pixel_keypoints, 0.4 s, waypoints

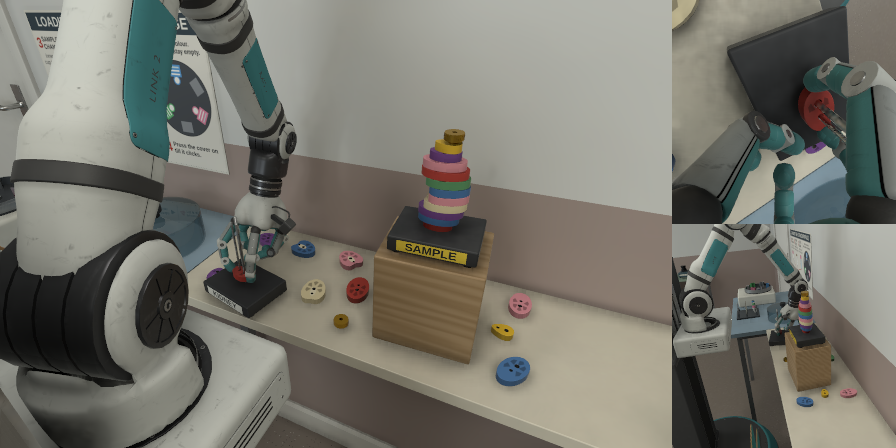R -162 83 804, -19 94 27, -94 -25 24, 40, tips 0 15 127, 41 -17 146, 24 35 146, -16 22 108, -26 -9 109. Camera 523, -3 -86 -51

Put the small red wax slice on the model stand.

R426481505430573507406561505t500500500i495509498m501493499r500500500l500500500
